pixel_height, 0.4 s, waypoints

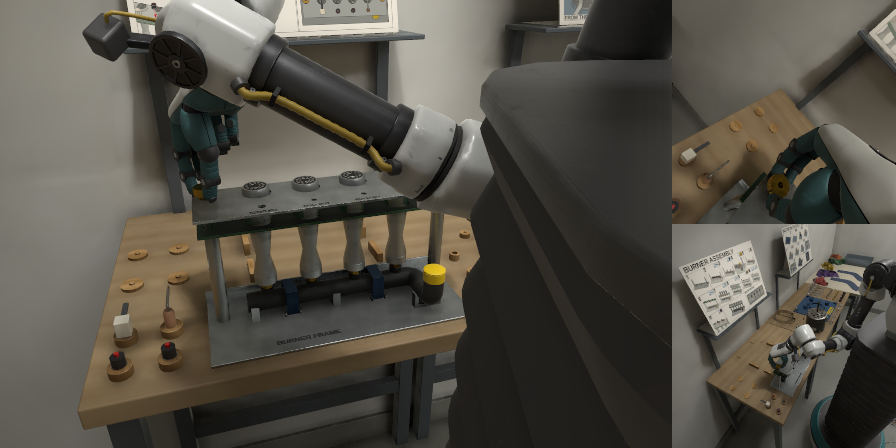R -155 200 519, 0 100 -1, -55 0 84, 18, tips 16 30 124, 24 63 126, 6 62 125, -10 41 57, -21 40 52. Base. Camera 393, -1 44 90, 100 2 0

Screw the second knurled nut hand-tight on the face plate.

R203184193500584499486t501504499i500498499m500497499r500500500l500501499 B500500500
